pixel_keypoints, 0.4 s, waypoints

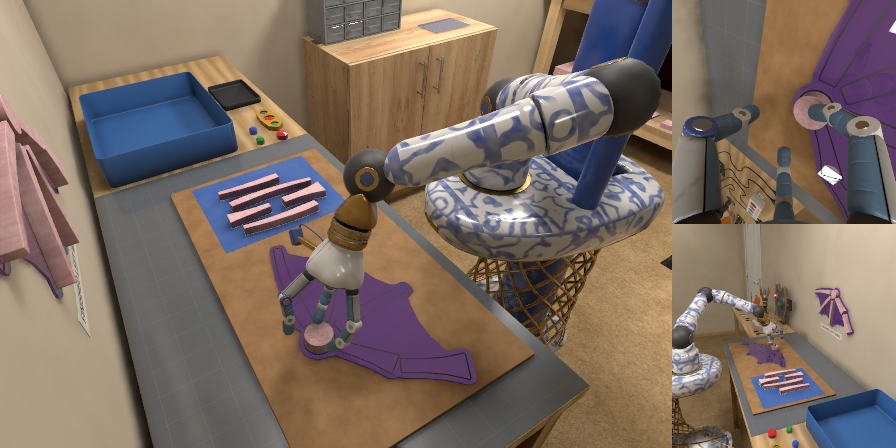R -34 161 668, -32 90 28, 88 18 44, 64, tips 0 -40 146, 35 19 146, -35 20 147. Camera 624, -4 -76 -65

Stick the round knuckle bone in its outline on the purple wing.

R492554517452664496503666488i500500500m500499500
